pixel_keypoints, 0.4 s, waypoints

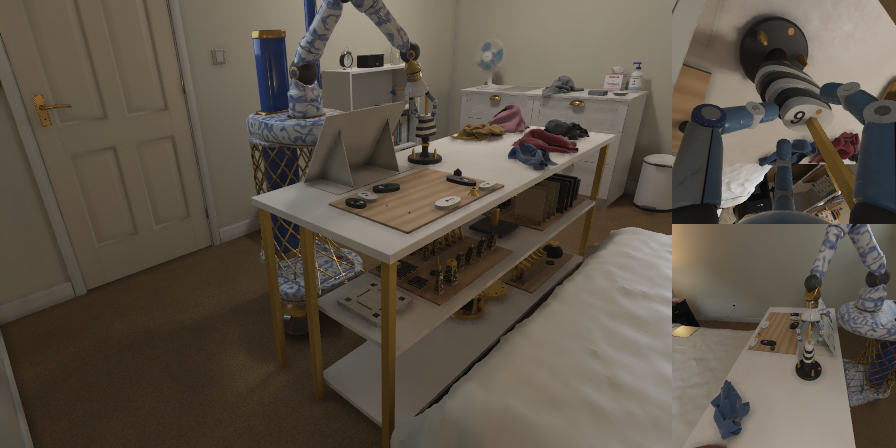R 343 -440 1686, 28 78 57, 69 -57 45, 55, tips 0 -14 140, 40 23 146, -40 23 147. Base. Camera 1249, -5 -91 -40

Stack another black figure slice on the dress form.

R580282484579333483592318486t500492506i500500500m500500500
